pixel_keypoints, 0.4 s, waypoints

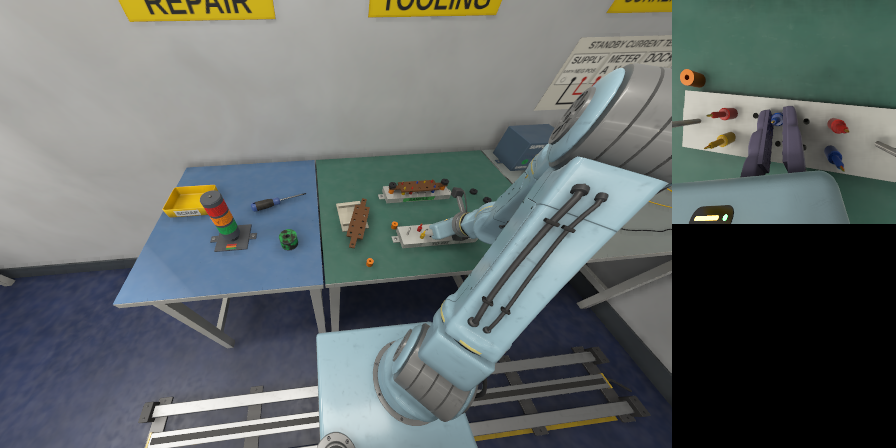R 328 5 710, -23 4 97, 93 -27 23, 12. Base. Camera 586, 0 -64 -77

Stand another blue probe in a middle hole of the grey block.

R632500499595504497608498502 B500499500
